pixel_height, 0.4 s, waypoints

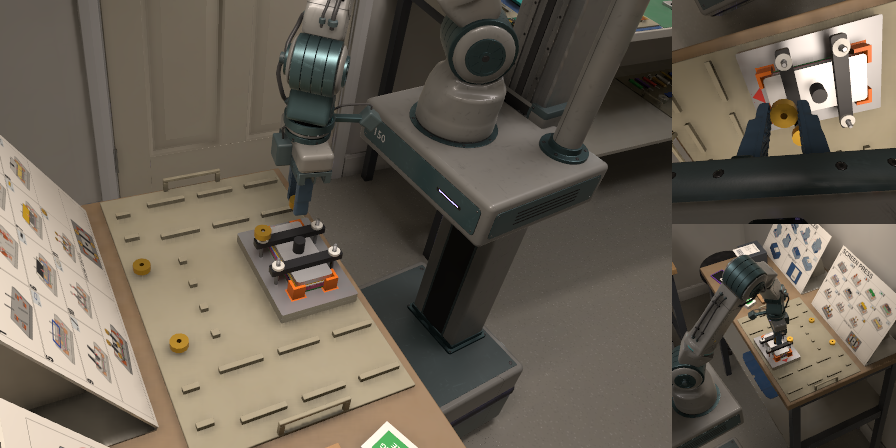R 31 628 755, -1 100 -1, 30 0 -95, 24. Base. Camera 746, 9 66 75, 99 -14 0

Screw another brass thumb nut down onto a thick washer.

R318205103501444500495
